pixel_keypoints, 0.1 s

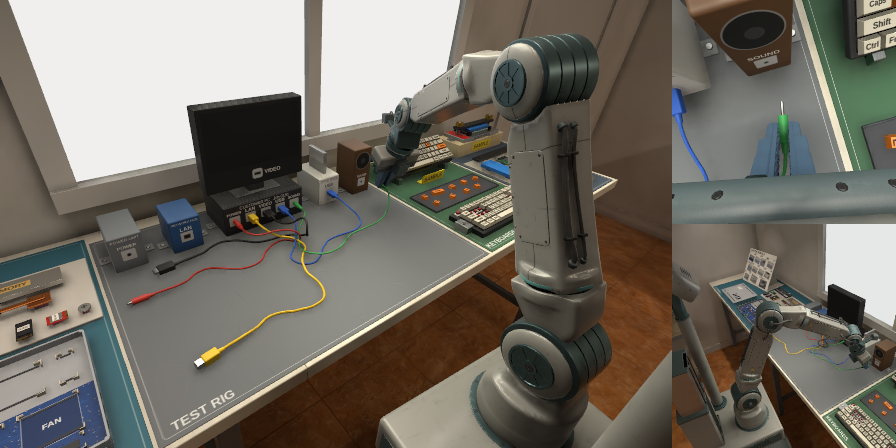R 123 -111 985, -21 56 80, 90 -21 39, 8. Camera 505, 4 -84 -54

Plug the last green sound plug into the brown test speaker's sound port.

R555393530536442525541439523
